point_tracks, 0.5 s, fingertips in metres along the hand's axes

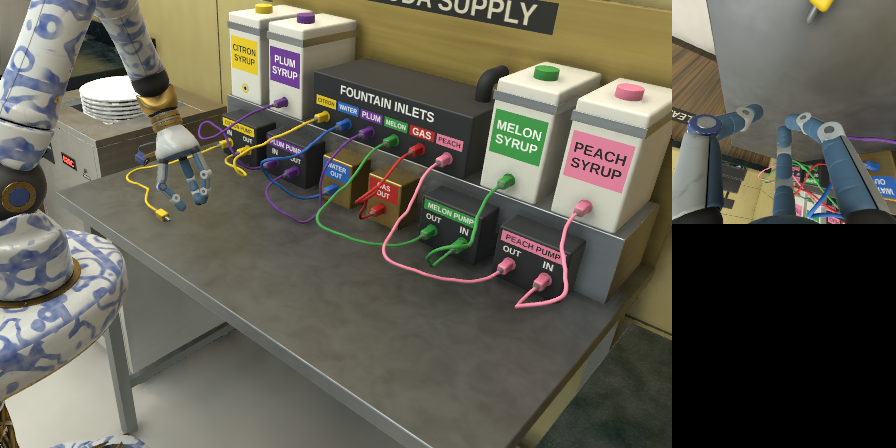R -281 -52 1222, 34 93 12, 73 -35 59, 21, tips 0 -35 146, 8 5 146, -9 5 147. Base. Camera 648, 4 -87 -49
0: (173.7, 141.1, 1.207)
1: (187.1, 200.8, 1.210)
2: (204.6, 194.3, 1.234)
3 thumb: (0.000, -0.035, 0.146)
4 index: (0.008, 0.005, 0.146)
5 middle: (-0.009, 0.005, 0.147)
base: (0.000, 0.000, 0.000)

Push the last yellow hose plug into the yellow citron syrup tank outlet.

0: (173.8, 141.2, 1.207)
1: (187.1, 200.8, 1.210)
2: (204.8, 194.3, 1.234)
base: (0.001, 0.076, 0.000)
